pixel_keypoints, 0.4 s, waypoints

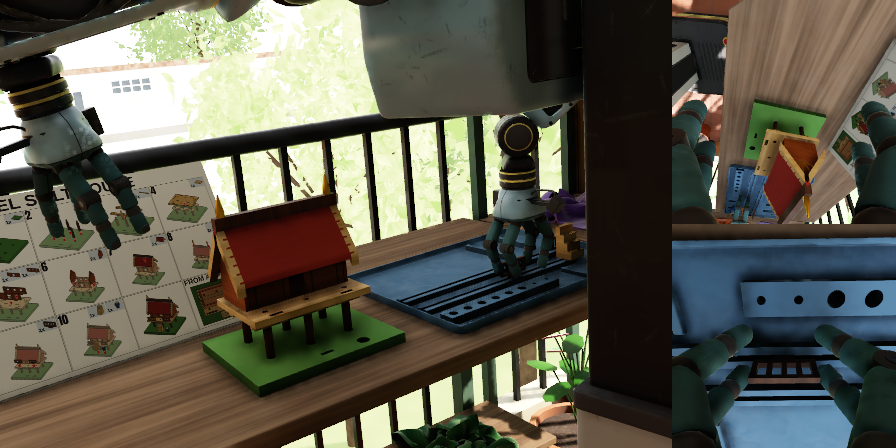R 318 67 1124, 10 97 23, -84 21 -50, 46, tips 19 -31 131, 19 31 131, -19 35 131, -19 -35 131. L -272 1 738, 25 90 37, -73 -8 68, 112, tips 19 66 131, 19 -66 131, -19 -66 131, -19 66 131. Base. Camera 398, -11 -97 -23

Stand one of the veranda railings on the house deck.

R654393457672493459642507456t500500500i500500500m500484497r500516497 L218350500235493498289507502i500500500m500500500r500501500 B500500500
